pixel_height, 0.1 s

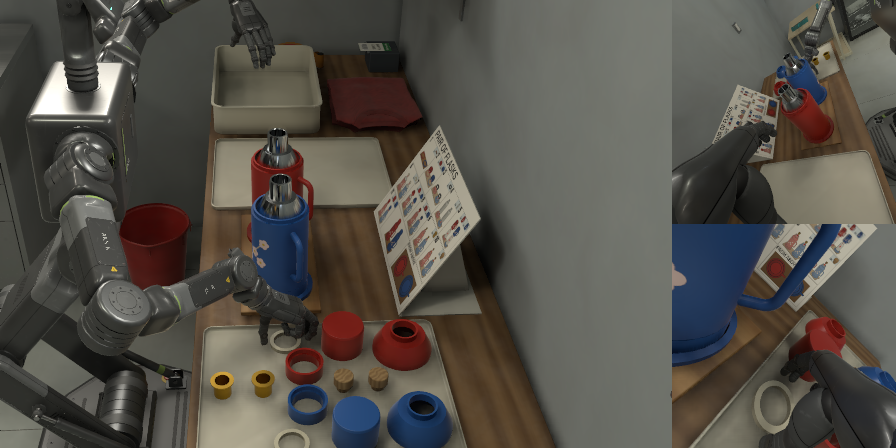R -60 1155 1253, 1 100 0, 96 -1 26, 79, tips 15 1 125, 24 95 126, 6 94 125, -10 40 65, -21 39 59. L -200 810 1921, 0 100 0, -51 0 86, 96, tips 15 30 112, 21 -123 113, 4 -123 114, -12 -124 110, -29 -119 90. Base. Camera 1181, 2 57 82, 100 -4 0

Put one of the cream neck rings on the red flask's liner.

R285338018500500500497t500504500i500499500m500497500r500500499l501500500 L244056371t500501500i500500500m500500500r500500500l500499499 B500500500
